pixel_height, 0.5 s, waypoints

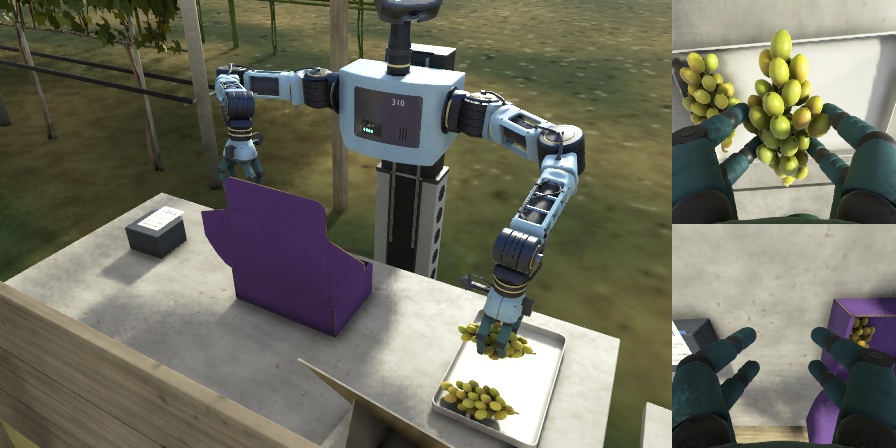R -264 657 1236, -7 99 -13, 87 0 -49, 49, tips 19 -33 131, 19 33 131, -19 33 131, -19 -33 131. L 314 754 755, 1 100 2, 58 -2 82, 62, tips 19 40 131, 19 -38 131, -19 -26 130, -19 28 131. Base. Camera 856, -1 53 85, 100 1 0

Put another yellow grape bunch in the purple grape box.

R240186199500500500501t500500500i500500499m500500499r500500500 L423285161523569487485t500495500i500511499m500512497r500485496
